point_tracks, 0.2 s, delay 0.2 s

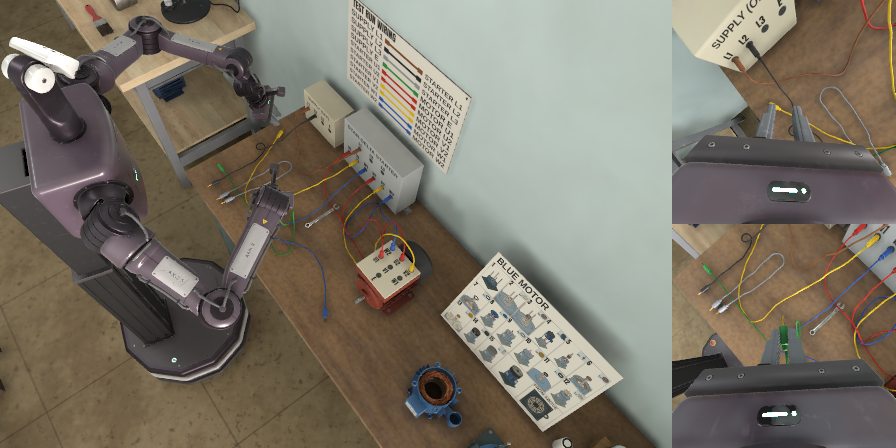R -176 -74 1551, 1 -5 100, 100 1 -1, 11. L -205 -365 1758, 34 30 89, -10 95 -29, 23. Base. Camera 1520, 0 -49 -87
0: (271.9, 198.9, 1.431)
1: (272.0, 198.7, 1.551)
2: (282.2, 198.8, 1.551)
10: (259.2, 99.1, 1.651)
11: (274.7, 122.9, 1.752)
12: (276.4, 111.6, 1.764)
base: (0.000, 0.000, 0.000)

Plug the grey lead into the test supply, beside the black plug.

0: (287.0, 223.7, 1.390)
1: (292.4, 220.3, 1.510)
2: (299.1, 221.6, 1.508)
10: (257.9, 109.4, 1.656)
11: (268.4, 134.8, 1.757)
12: (275.5, 125.0, 1.766)
